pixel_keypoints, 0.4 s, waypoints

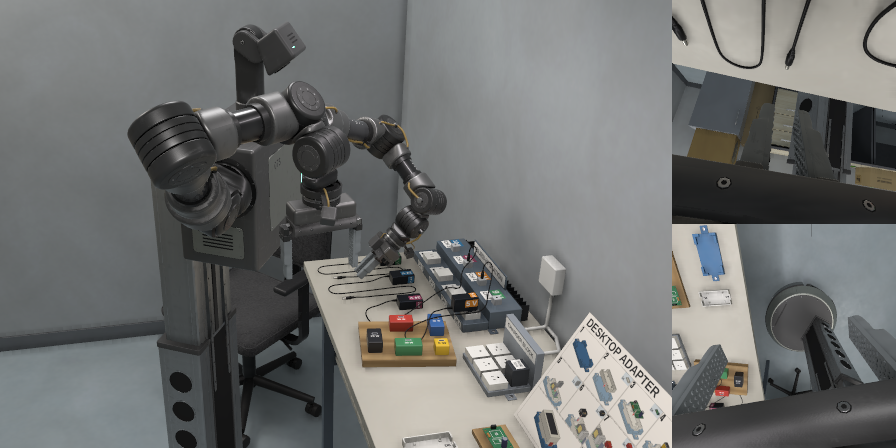R -26 71 1342, -1 90 43, -93 15 -34, 110. L 71 138 2233, -70 69 17, 21 43 -88, 19. Base. Camera 1179, 1 -90 -43

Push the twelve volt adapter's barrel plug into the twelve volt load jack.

R484468501 L553529501 B500500500
